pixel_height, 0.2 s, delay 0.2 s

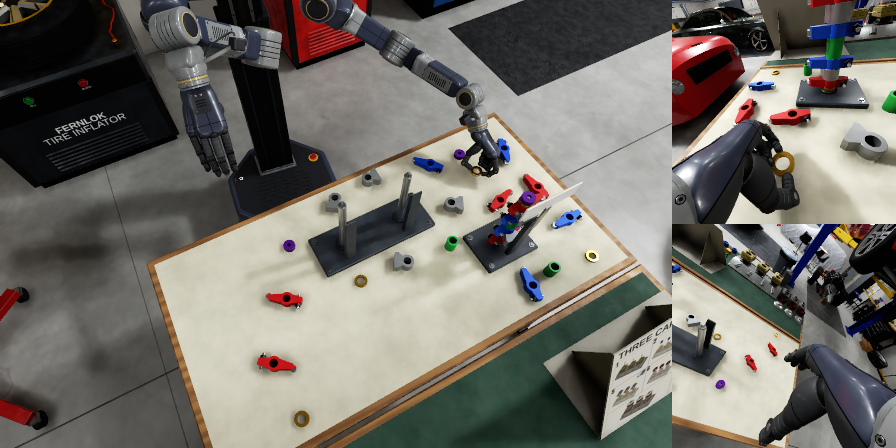R -250 685 580, 0 100 0, 34 0 -94, 96, tips 15 -12 123, 21 106 124, 4 106 125, -13 107 122, -28 104 102. L 416 1072 788, -25 89 -38, -84 0 54, 19, tips 17 -23 106, 17 -70 107, 6 -44 67, -10 -41 60, -21 -41 54. Base. Camera 1094, -2 87 50, 100 2 0

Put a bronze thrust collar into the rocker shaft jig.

R224146410500500500500 L459166060500504500497t500498500i500503499m500500500r500500500l500501500
